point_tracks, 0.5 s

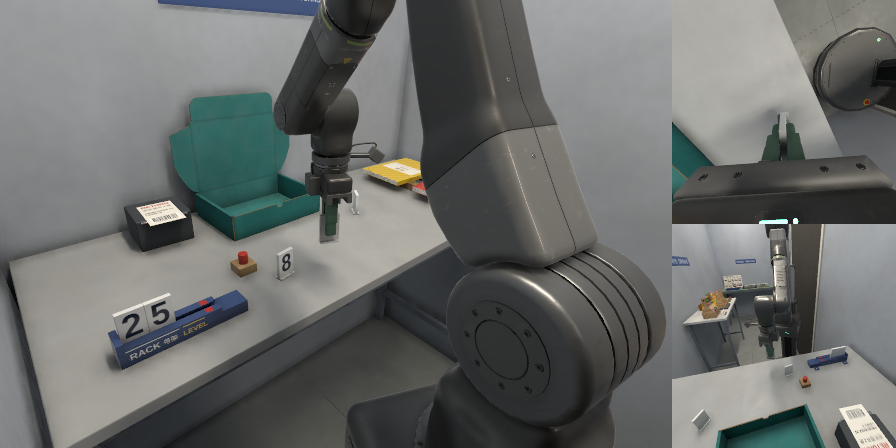R -14 7 741, -3 89 45, 33 43 -84, 7. Camera 448, 4 -89 -45
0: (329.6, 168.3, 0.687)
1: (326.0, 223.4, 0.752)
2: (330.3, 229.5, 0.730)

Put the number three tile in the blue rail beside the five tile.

0: (271.0, 182.0, 0.625)
1: (270.5, 242.2, 0.686)
2: (276.9, 246.8, 0.671)
